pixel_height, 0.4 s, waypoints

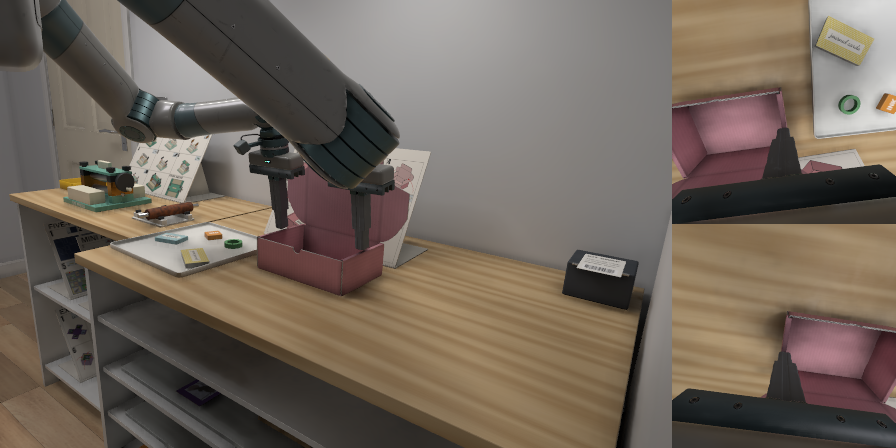R 65 280 899, 9 99 11, -80 0 60, 0. L -117 279 1035, 9 99 11, -80 0 60, 0. Base. Camera 375, 1 26 97, 100 -4 0

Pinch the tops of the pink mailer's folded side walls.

R360251074500500500500 L281230075500500500500 B500500500
